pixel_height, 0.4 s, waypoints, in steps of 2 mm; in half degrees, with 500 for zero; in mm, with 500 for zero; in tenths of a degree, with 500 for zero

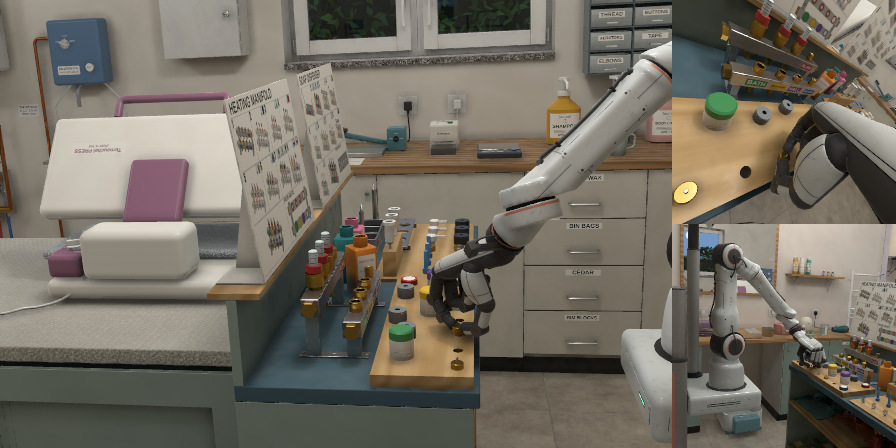R 192 550 1316, -2 100 1, -58 -2 82, 2, tips 25 50 153, 25 86 155, 9 61 96, -14 58 85, -30 57 77. Base. Camera 1435, -1 25 97, 100 5 0

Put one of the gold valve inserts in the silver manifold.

R432310464500500499498t502516493i502485493m500501494r499501495l500502496 B500500500
